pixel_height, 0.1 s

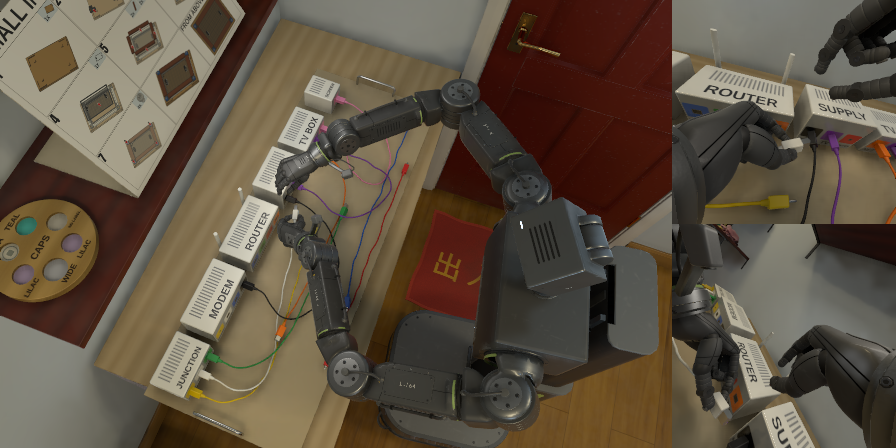R -93 1227 646, -42 88 -23, -78 -47 -41, 7, tips 12 25 104, 13 53 105, 6 36 63, -8 33 55, -18 33 50. L -70 1317 615, 17 59 79, 98 -19 -7, 2, tips 13 -29 104, 13 -51 105, 6 -37 53, -8 -34 48, -18 -35 43. Base. Camera 1397, 3 91 41, 100 -3 0

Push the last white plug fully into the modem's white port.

R284190170500500500501t500500500i499501500m500500500r500501500l500500499 L297214105505493491498t501489497i502512496m500499499r499499499l500499499 B500500500
